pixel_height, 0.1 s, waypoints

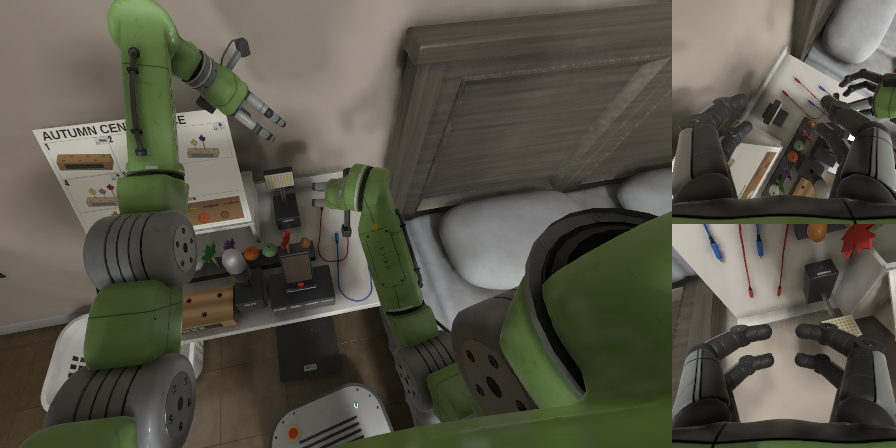R -1 593 481, -21 79 58, -98 -18 -11, 22, tips 18 -19 131, 18 19 131, -18 19 131, -18 -19 131. L -157 414 550, 43 83 36, 65 0 -76, 79, tips 18 48 146, 18 -47 147, -18 -47 147, -18 48 147. Base. Camera 834, 0 83 56, 100 0 0

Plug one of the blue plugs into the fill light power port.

R335202217500500500501t500500500i500501500m500501500r500499500 L263126397500500500501t500500500i500499500m500499500r500500500 B500500500
